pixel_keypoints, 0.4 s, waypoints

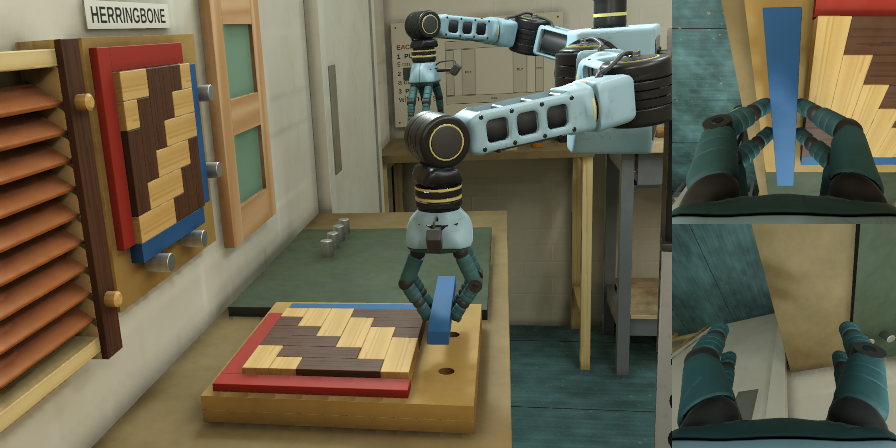R 223 -264 1877, 7 97 24, -41 25 -88, 112, tips 19 -66 131, 19 66 131, -19 66 131, -19 -66 131. L 140 107 1000, 7 97 25, -97 1 22, 21, tips 18 18 131, 19 -19 131, -19 -18 131, -19 20 130. Base. Camera 462, -7 -97 -24

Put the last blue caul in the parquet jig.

R587266500 L602504499596636496616635500t500492498i500513496m500512497r500489496 B500500500
